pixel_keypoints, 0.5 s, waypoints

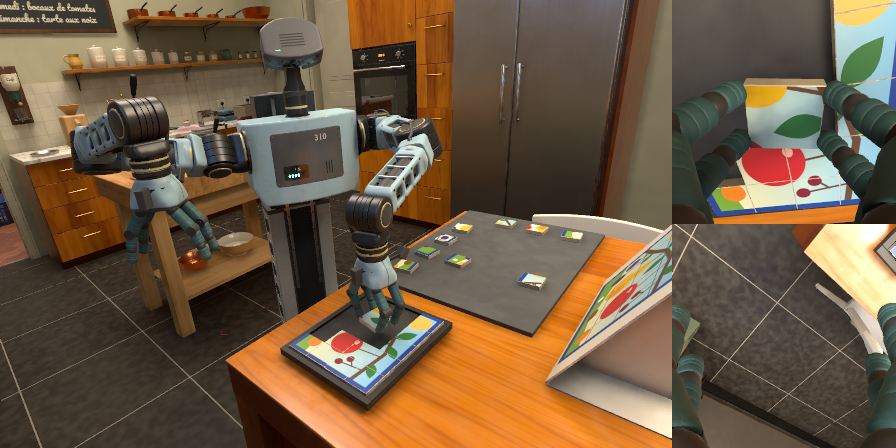R -284 45 688, 9 93 37, 99 -6 -10, 112, tips 19 -66 131, 19 66 131, -19 66 131, -19 -66 131. L 81 183 789, 10 92 38, 58 26 -77, 45, tips 19 31 131, 19 -30 131, -19 -30 131, -19 31 131. Base. Camera 526, -9 -93 -36

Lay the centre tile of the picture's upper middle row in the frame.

R321438500i500500500m500500500r500500500 L530562490543650499524636479t500493499i500513497m500513497r500487497 B500500500
